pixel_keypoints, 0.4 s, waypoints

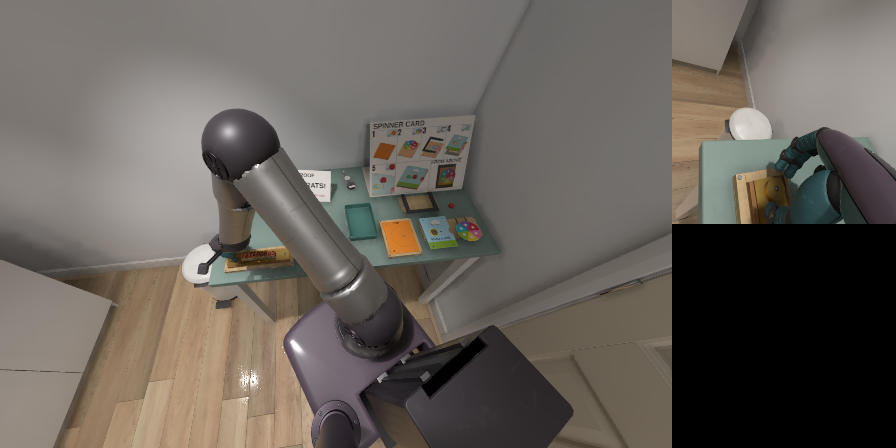R -366 112 811, 0 56 83, -84 -44 31, 34, tips 15 22 124, 23 72 125, 7 72 126, -10 40 66, -22 39 59. Base. Head -32 56. Camera 789, 0 -56 -83

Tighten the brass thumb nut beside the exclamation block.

R379522503403545518384550488t500500500i500500500m500500500r500500500l500500500 B500500500
